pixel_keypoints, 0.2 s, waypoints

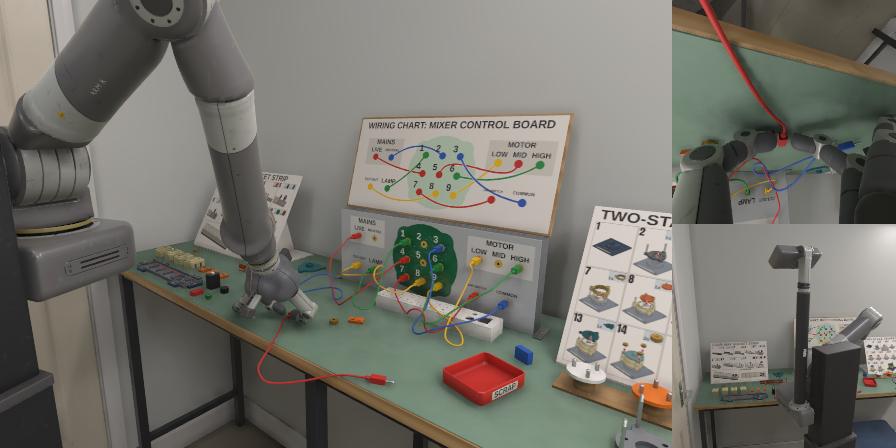R -104 200 974, 18 70 69, -87 -20 44, 16, tips 0 -20 158, 30 122 160, 0 18 160, -30 124 157. Base. Camera 416, -1 -98 -22

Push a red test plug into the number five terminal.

R437584502458635504447629500t500503500i500504496m500498500r500500500 B500500500
